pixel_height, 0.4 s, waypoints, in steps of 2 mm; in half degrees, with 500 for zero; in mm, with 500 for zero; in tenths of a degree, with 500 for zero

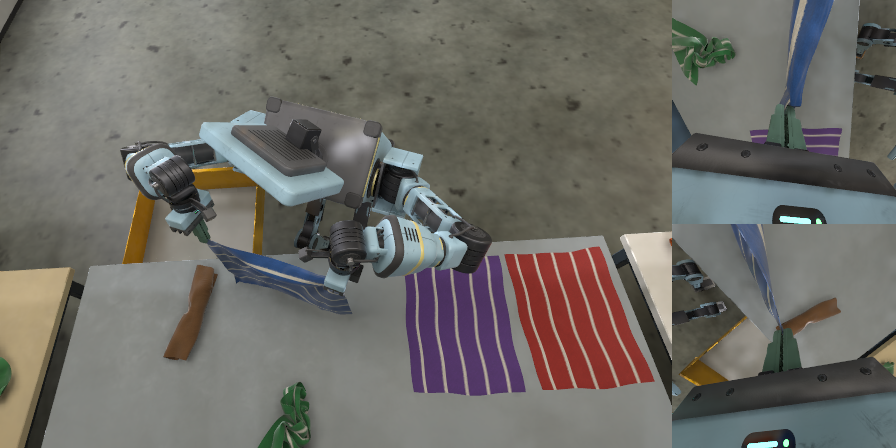R -387 860 401, 2 96 -26, -37 -24 -90, 2. L -39 881 275, -14 99 -10, 33 14 93, 2. Base. Camera 2000, -4 89 45, 100 5 0

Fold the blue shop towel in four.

R206230571500500500498 L340277560500500500498 B500500500
